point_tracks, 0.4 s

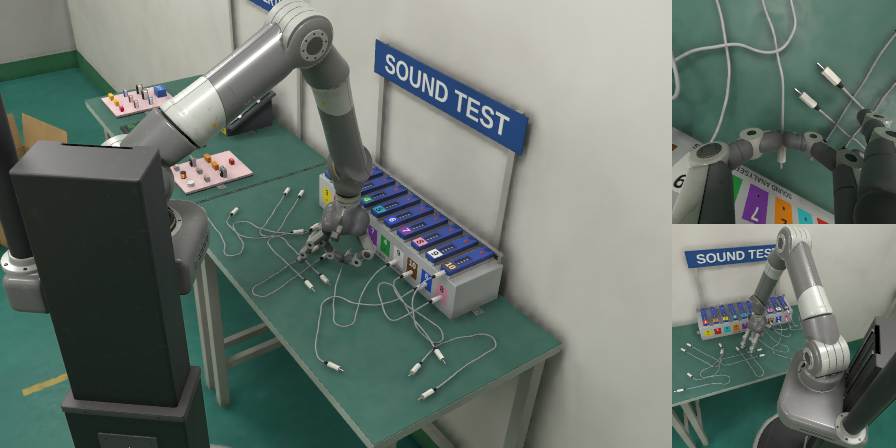R 19 92 1754, -4 82 58, -94 -23 26, 0, tips 0 -14 158, 30 102 173, 0 8 160, -30 106 171. Base. Camera 1912, 1 -82 -57
0: (345.2, 220.4, 1.685)
1: (346.6, 260.9, 1.752)
2: (339.0, 258.9, 1.757)
3: (0.000, -0.014, 0.158)
4: (0.030, 0.102, 0.173)
5: (0.000, 0.008, 0.160)
6: (-0.030, 0.106, 0.171)
base: (0.000, 0.000, 0.000)

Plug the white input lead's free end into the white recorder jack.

0: (346.7, 215.9, 1.674)
1: (348.2, 257.1, 1.740)
2: (340.4, 255.0, 1.745)
3: (0.000, -0.010, 0.156)
4: (0.030, 0.100, 0.173)
5: (0.000, 0.004, 0.158)
6: (-0.030, 0.100, 0.174)
